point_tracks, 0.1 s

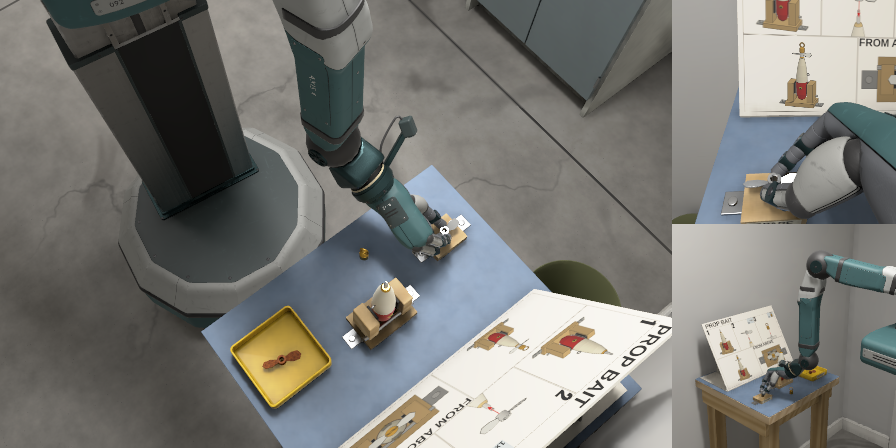R 163 11 1059, 62 16 77, 25 89 -38, 1, tips 15 34 124, 16 57 126, 6 44 73. Camera 1022, -2 -39 -92
0: (398.6, 217.3, 0.966)
1: (439.2, 224.4, 1.063)
2: (443.3, 236.6, 1.055)
3: (0.015, 0.034, 0.124)
4: (0.016, 0.057, 0.126)
5: (0.006, 0.044, 0.073)

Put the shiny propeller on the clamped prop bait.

0: (398.7, 216.6, 0.964)
1: (439.5, 224.0, 1.060)
2: (443.5, 235.7, 1.053)
3: (0.016, 0.047, 0.121)
4: (0.017, 0.047, 0.122)
5: (0.006, 0.044, 0.070)
